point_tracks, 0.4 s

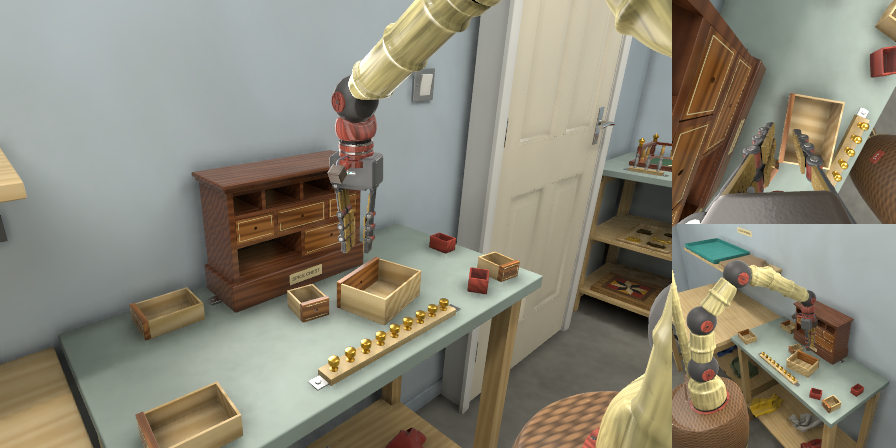R 44 34 889, 4 91 41, 91 14 -39, 28. Base. Camera 462, 0 -94 -35
0: (355.8, 183.2, 0.839)
1: (345.8, 237.9, 0.898)
2: (367.9, 241.6, 0.879)
base: (0.000, 0.000, 0.000)

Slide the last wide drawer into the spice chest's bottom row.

0: (358.5, 193.4, 0.855)
1: (347.9, 247.7, 0.909)
2: (367.7, 253.1, 0.883)
